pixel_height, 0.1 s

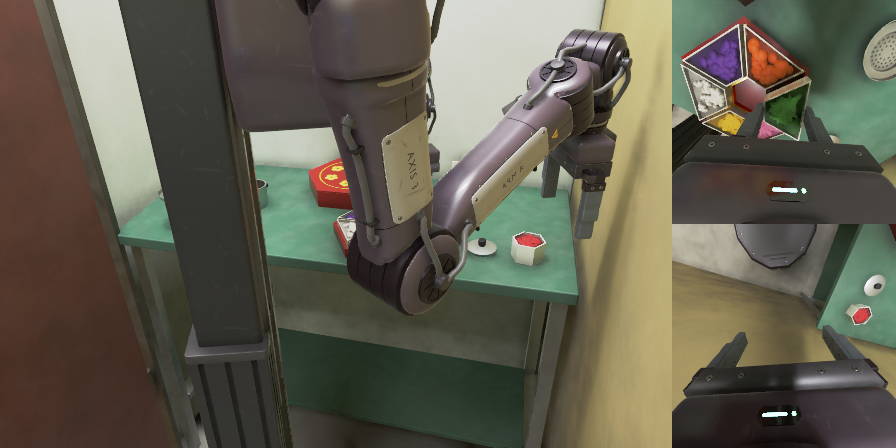R 303 394 692, 0 100 0, -5 0 100, 110. L 127 566 1053, 0 100 0, 97 0 23, 56. Base. Camera 642, -3 50 86, 100 5 0

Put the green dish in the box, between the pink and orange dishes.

R564207249500500500500 L409202075500500500496 B500500500
